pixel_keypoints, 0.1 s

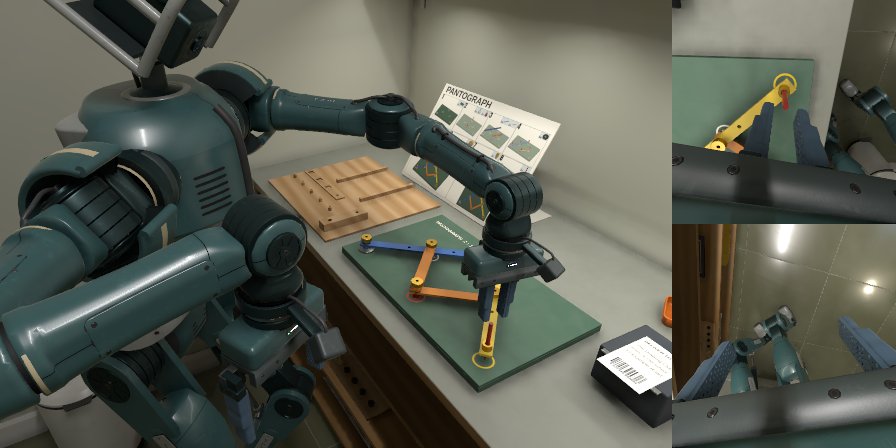R -60 188 554, 2 85 52, -58 44 -69, 110. L 257 141 802, 3 86 51, -96 16 -23, 23. Base. Camera 676, -3 -86 -52

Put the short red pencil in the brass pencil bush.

R437626500 L655493488633593489657586489 B500500500
